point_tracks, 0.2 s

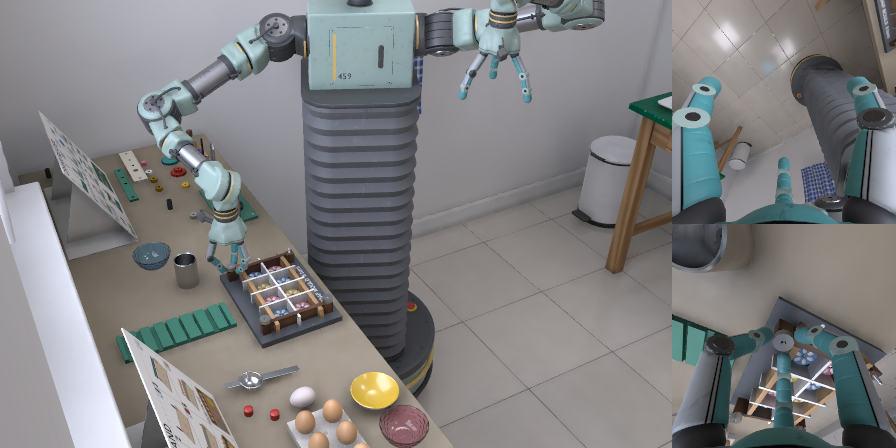R -265 105 1865, 1 83 56, 91 -24 33, 30, tips 0 -23 147, 19 11 147, -20 11 146. L 364 -312 1681, 1 82 57, -93 22 -30, 142, tips 0 82 147, 71 -41 147, -71 -41 147. Base. Camera 1200, -1 -83 -56
0: (226.4, 225.5, 1.798)
1: (221.4, 266.9, 1.857)
2: (240.1, 261.9, 1.874)
3: (0.000, -0.023, 0.147)
4: (0.019, 0.011, 0.147)
5: (-0.020, 0.011, 0.146)
10: (499.6, 36.3, 1.613)
11: (462.6, 92.8, 1.657)
12: (523.5, 81.3, 1.706)
13: (0.000, 0.082, 0.147)
14: (0.071, -0.041, 0.147)
15: (-0.071, -0.041, 0.147)
base: (0.000, 0.000, 0.000)

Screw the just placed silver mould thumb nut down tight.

0: (225.8, 225.5, 1.798)
1: (222.4, 266.3, 1.860)
2: (238.1, 262.5, 1.872)
3: (0.000, -0.018, 0.147)
4: (0.014, 0.008, 0.147)
5: (-0.016, 0.009, 0.146)
10: (499.6, 36.4, 1.613)
11: (462.5, 92.8, 1.657)
12: (523.4, 81.3, 1.706)
